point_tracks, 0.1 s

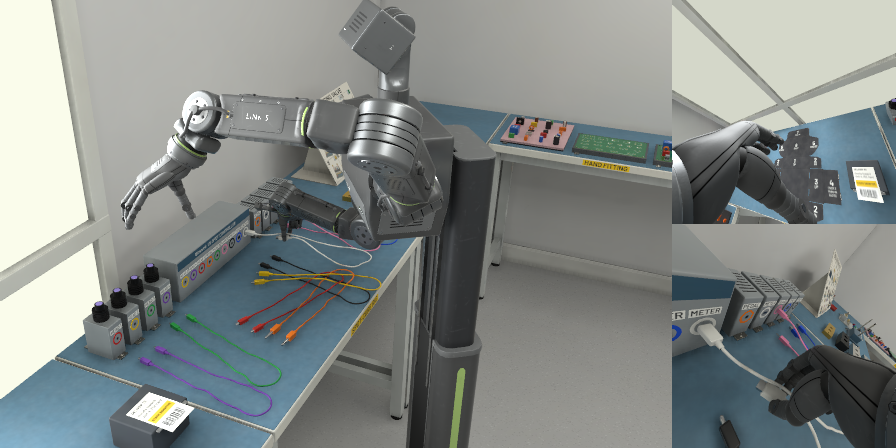R -152 35 2168, -10 88 47, 19 -45 87, 12, tips 12 26 104, 20 50 106, 5 50 105, -9 36 47, -18 35 43. L -295 -13 1205, -1 89 46, 98 -9 18, 81, tips 13 10 103, 18 -89 104, 3 -90 105, -11 -90 102, -24 -88 86. Base. Camera 1896, 1 -89 -46
0: (287.2, 199.1, 2.111)
1: (283.3, 236.9, 2.154)
2: (286.0, 232.1, 2.182)
3: (0.012, 0.026, 0.104)
4: (0.020, 0.050, 0.106)
5: (0.005, 0.050, 0.105)
6: (-0.009, 0.036, 0.047)
7: (-0.018, 0.035, 0.043)
10: (151.7, 148.6, 1.149)
11: (190.1, 212.7, 1.214)
12: (128.8, 217.9, 1.196)
13: (0.013, 0.010, 0.103)
14: (0.018, -0.089, 0.104)
15: (0.003, -0.090, 0.105)
16: (-0.011, -0.090, 0.102)
17: (-0.024, -0.088, 0.086)
base: (0.000, 0.000, 0.000)

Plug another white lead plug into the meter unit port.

0: (291.4, 185.6, 2.144)
1: (287.7, 222.1, 2.193)
2: (290.0, 219.2, 2.210)
3: (0.015, 0.047, 0.097)
4: (0.018, 0.038, 0.101)
5: (0.005, 0.040, 0.100)
7: (-0.018, 0.034, 0.044)
10: (151.7, 148.6, 1.150)
11: (189.9, 212.8, 1.214)
12: (128.7, 217.9, 1.196)
